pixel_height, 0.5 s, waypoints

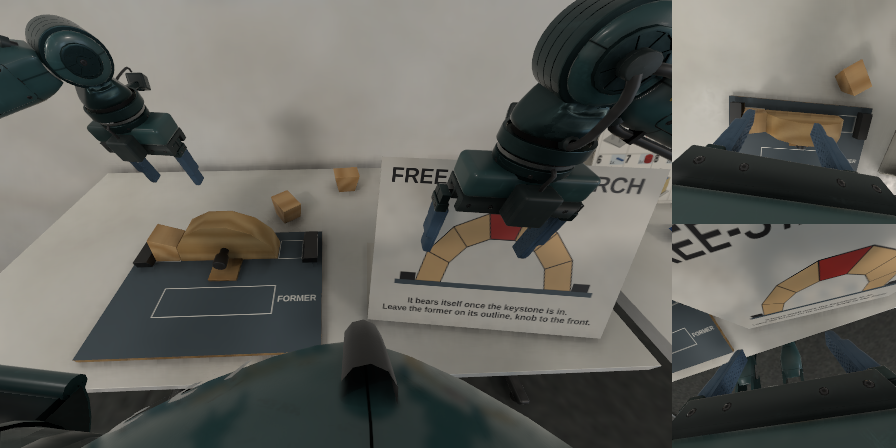R 181 245 201, 0 100 0, 100 0 -9, 110. L -309 269 388, 2 98 21, 100 0 -10, 79. Base. Camera 453, 0 72 70, 100 0 0

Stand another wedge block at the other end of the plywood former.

R474243208500500500500 L174175183 B498497349
